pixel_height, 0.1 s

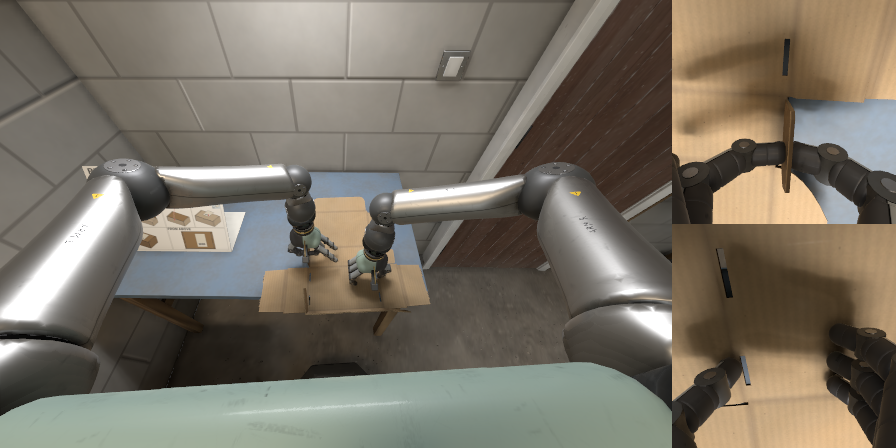R 103 687 322, -1 100 2, -100 -1 -4, 65, tips 0 -42 144, 23 42 146, 0 41 146, -23 41 146. L -91 654 381, 0 100 -1, -100 0 -3, 0, tips 0 11 129, 23 -89 140, 0 -5 131, -23 -89 140. Base. Head -3 52. Camera 707, 0 79 62, 100 0 0

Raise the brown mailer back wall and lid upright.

R366277002502501499504t500496502i500512502m500500500r500500500 L307259056499500500500t500491494i500503502m500517488r500503502 E499499
